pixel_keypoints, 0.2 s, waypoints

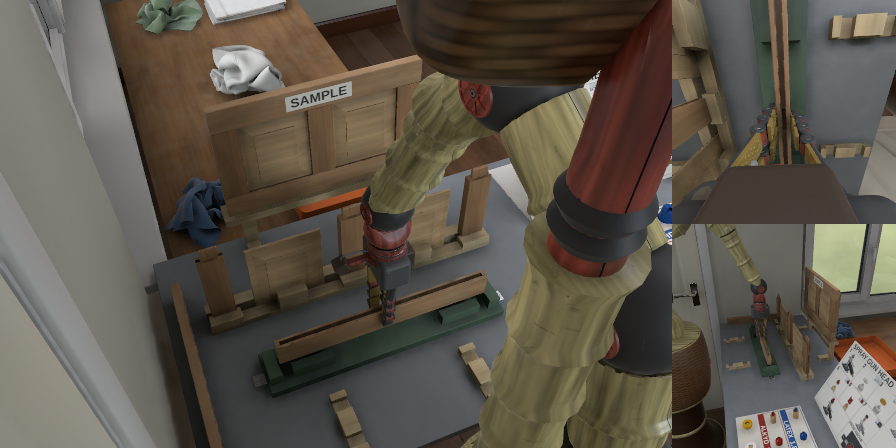R 89 161 1163, 3 69 73, 36 67 -65, 18. Camera 1841, -4 -69 -72

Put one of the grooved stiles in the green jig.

R548570503544624498549637508
